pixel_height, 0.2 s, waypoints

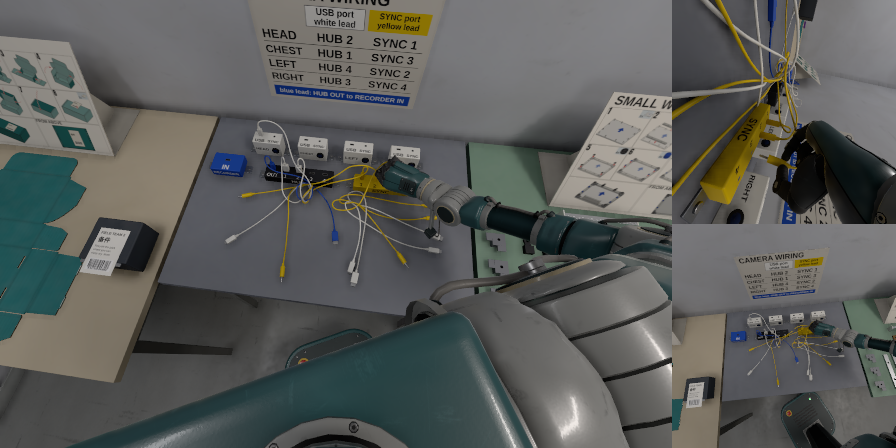R 149 666 472, -4 46 89, -99 -11 1, 0, tips 18 35 107, 19 56 109, 6 45 62, -10 43 55, -22 42 51. Base. Head -18 65. Camera 742, 0 91 41, 100 0 0

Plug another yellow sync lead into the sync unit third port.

R390166076500500500501t500508496i501491495m500499500r500500500l501500500 B500500500
